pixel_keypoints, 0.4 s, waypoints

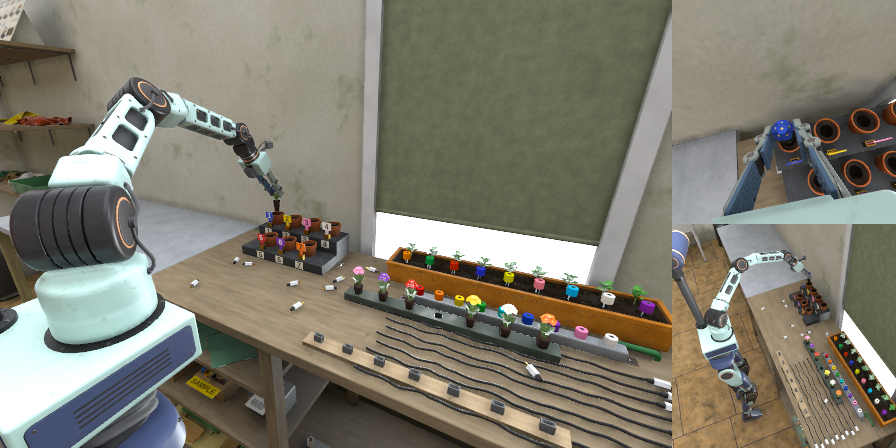R -236 -127 1225, 30 57 77, 87 16 -46, 32. Base. Camera 516, -1 -94 -35

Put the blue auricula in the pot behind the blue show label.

R424418501434450499443452503 B500500500
